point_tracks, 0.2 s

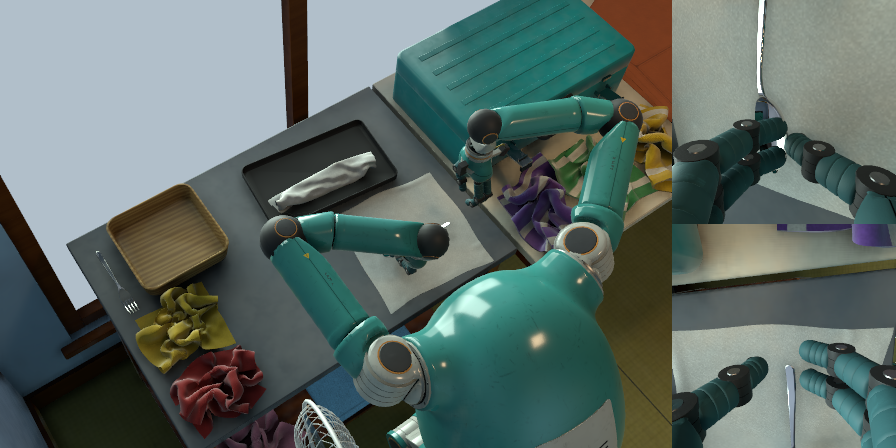R 304 -73 1911, -1 55 84, 52 72 -46, 22, tips 0 -20 146, 12 19 147, -12 19 147. L 142 68 1896, -21 14 97, 39 92 -5, 0, tips 0 9 144, 12 -6 146, -12 -5 146. Base. Camera 2466, 2 -52 -85
0: (475.4, 159.5, 1.811)
1: (462.1, 185.0, 1.921)
2: (472.8, 197.8, 1.902)
3: (0.000, -0.020, 0.146)
4: (0.012, 0.019, 0.147)
5: (-0.012, 0.019, 0.147)
10: (413.4, 246.9, 1.780)
11: (399.1, 257.1, 1.896)
12: (395.7, 249.0, 1.897)
13: (0.000, 0.009, 0.144)
14: (0.012, -0.006, 0.146)
15: (-0.012, -0.005, 0.146)
base: (0.000, 0.000, 0.000)

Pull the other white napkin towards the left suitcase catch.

0: (475.3, 159.5, 1.811)
1: (462.1, 185.1, 1.921)
2: (472.8, 197.8, 1.901)
10: (413.2, 247.8, 1.783)
11: (399.0, 257.9, 1.899)
12: (395.5, 249.7, 1.900)
13: (0.000, -0.007, 0.136)
14: (0.012, 0.009, 0.138)
15: (-0.012, 0.009, 0.138)
